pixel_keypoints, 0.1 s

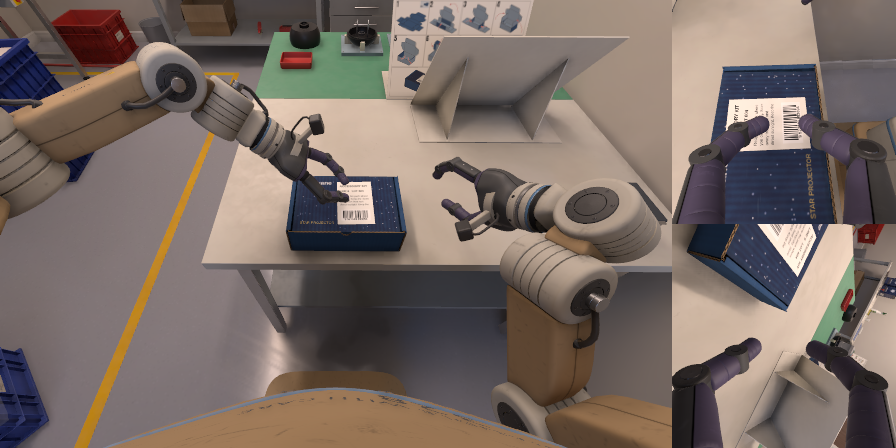R 191 -60 496, -33 -25 91, -40 -84 -37, 40, tips 0 -29 146, 0 28 146. L 11 -69 532, 73 40 55, 0 81 -59, 26, tips 0 22 146, 0 -21 147. Base. Head 0 54. Camera 1341, 0 -58 -82

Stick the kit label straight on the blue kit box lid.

R665465501611472502602423499t500500500i500499500 L470416560518477552517447555t500500500i500500500 B500500500 E499500
